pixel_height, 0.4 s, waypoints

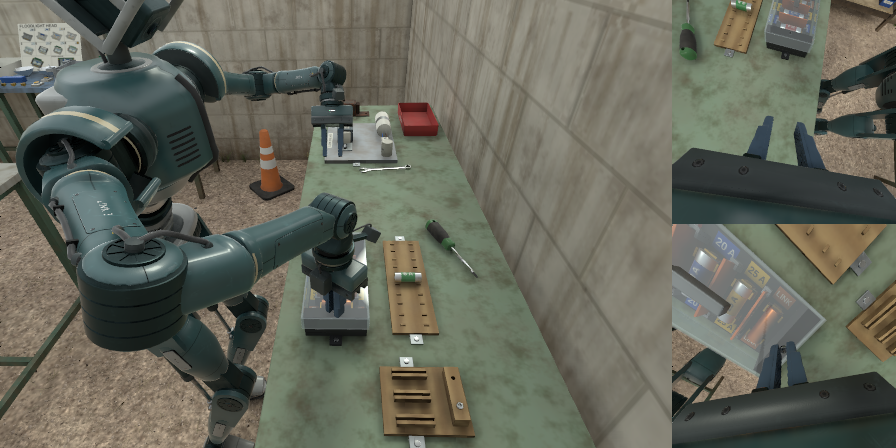R -14 549 465, 0 100 -1, 78 0 -63, 9. L -20 469 940, -1 82 -57, -100 1 3, 30. Camera 623, -1 61 80, 100 2 0

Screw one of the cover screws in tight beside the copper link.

R335306073499608498491 L332151153
